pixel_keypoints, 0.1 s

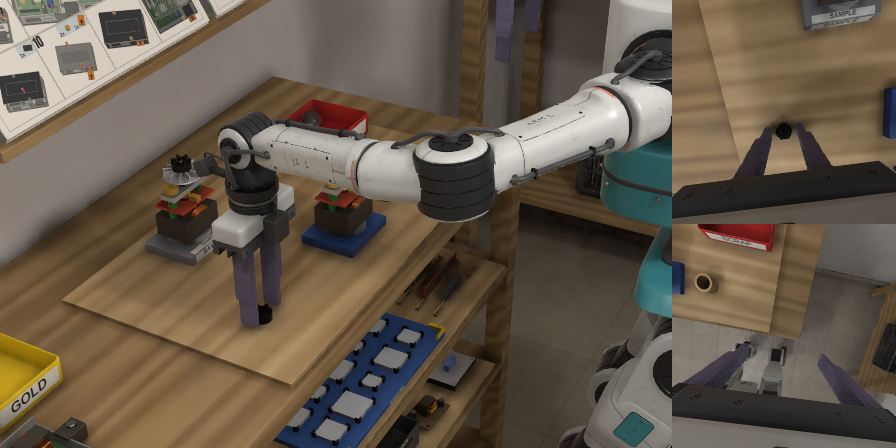R 302 -309 1863, 3 84 54, 46 -49 74, 128. L -104 113 1549, 2 84 54, 50 -47 72, 46. Base. Camera 955, -3 -84 -54

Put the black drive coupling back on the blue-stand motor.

R684129500 L419516501 B500500500
